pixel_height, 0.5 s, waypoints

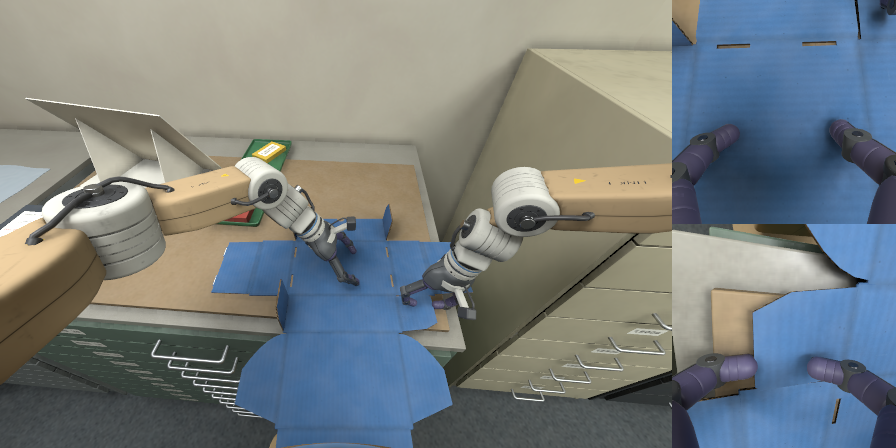R 185 536 273, -22 98 0, -98 -22 0, 35, tips 0 -27 130, 0 24 131. L 41 522 372, 58 82 2, 2 1 -100, 72, tips 0 45 146, 0 -44 147. Base. Head 0 46. Camera 552, 0 72 70, 100 0 0

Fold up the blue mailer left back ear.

R418298046501500543485t500505501i500501500 L352266023499501501501t500499500i500497501 B500500500 E499500
